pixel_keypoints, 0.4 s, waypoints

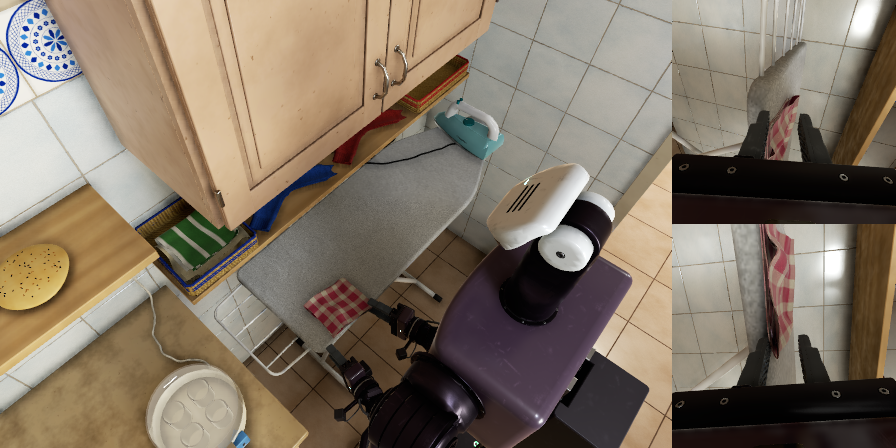R 106 237 1358, -82 -39 43, -10 -63 -77, 30. L -8 347 1265, -58 -48 65, -20 -70 -69, 30. Base. Camera 2140, -2 -58 -81

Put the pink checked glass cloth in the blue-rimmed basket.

R572652502536626499535616504 L523738500 B500500500
